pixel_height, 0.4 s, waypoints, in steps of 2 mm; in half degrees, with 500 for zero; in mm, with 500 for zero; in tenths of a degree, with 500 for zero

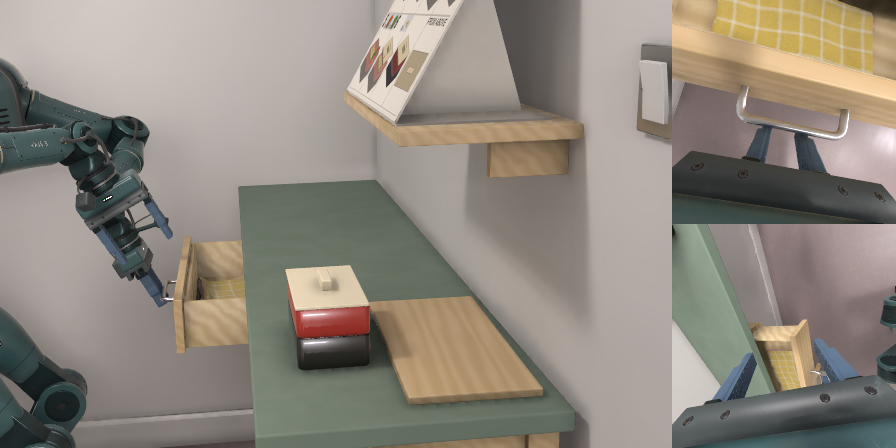R -340 395 1462, 45 88 16, -88 47 -10, 80. L -377 581 1732, 46 88 6, 12 0 -99, 32. Base. Camera 1281, -1 24 97, 100 2 0

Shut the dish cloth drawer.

R143243443 L185294350500500500500 B500500500
